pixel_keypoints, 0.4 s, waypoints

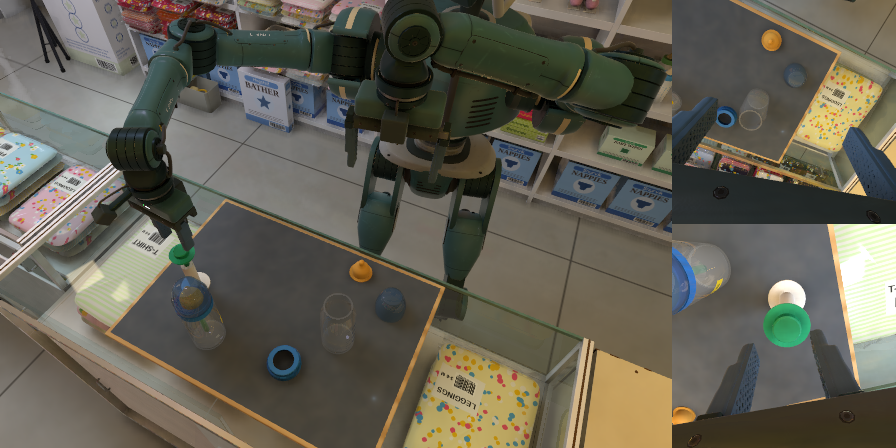R -290 24 811, 1 64 77, -86 -39 34, 46. L 82 -87 656, 0 63 77, 96 21 -17, 110. Base. Camera 817, 0 -63 -77

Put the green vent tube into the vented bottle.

R323473539356547535331525534 L564306500 B500500500
